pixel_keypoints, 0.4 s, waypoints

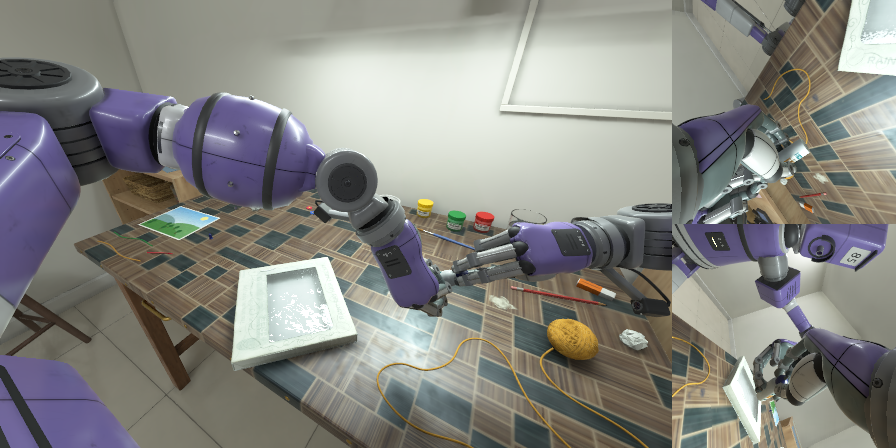R 186 72 371, -69 35 64, -72 -23 -65, 8, tips 14 35 123, 24 57 125, 6 58 125, -10 43 56. L 150 89 400, 73 22 64, -7 -92 39, 17, tips 16 -30 125, 24 -62 125, 8 -62 125, -10 -43 56. Camera 1154, 0 -87 -50

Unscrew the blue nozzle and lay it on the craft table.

R739536492633573487628570501t501509497i499494498m500495498r500499500 L549574499594574492598596506t502471489i498512496m498514493r500500500
